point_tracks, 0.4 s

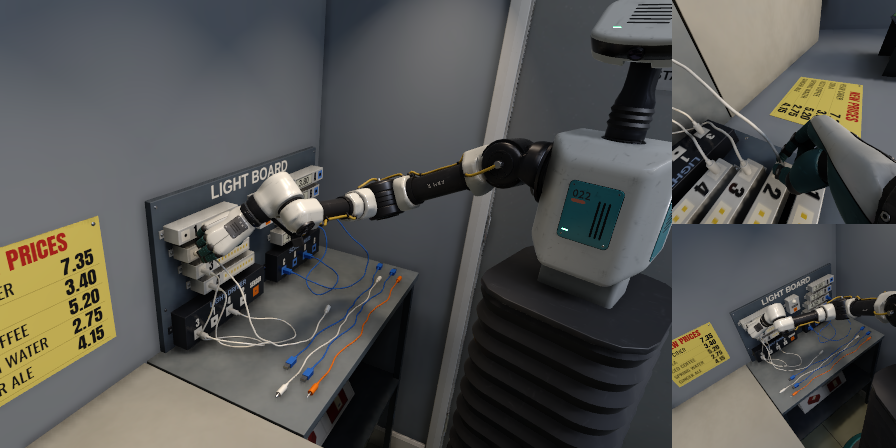R -285 70 967, -68 39 62, -45 45 -77, 0, tips 16 38 123, 17 54 124, 7 43 67, -10 40 60, -21 40 54. Base. Camera 701, 6 -92 -38
0: (234.9, 234.3, 0.893)
1: (208.8, 252.4, 0.975)
2: (202.7, 257.0, 0.960)
3: (0.016, 0.038, 0.123)
4: (0.017, 0.054, 0.124)
5: (0.007, 0.043, 0.067)
6: (-0.010, 0.040, 0.060)
7: (-0.021, 0.040, 0.054)
base: (0.000, 0.000, 0.000)

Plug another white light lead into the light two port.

0: (230.1, 233.0, 0.901)
1: (204.5, 250.7, 0.984)
2: (198.3, 255.2, 0.968)
3: (0.019, 0.064, 0.111)
4: (0.022, 0.030, 0.112)
5: (0.007, 0.044, 0.064)
6: (-0.010, 0.041, 0.057)
7: (-0.021, 0.041, 0.053)
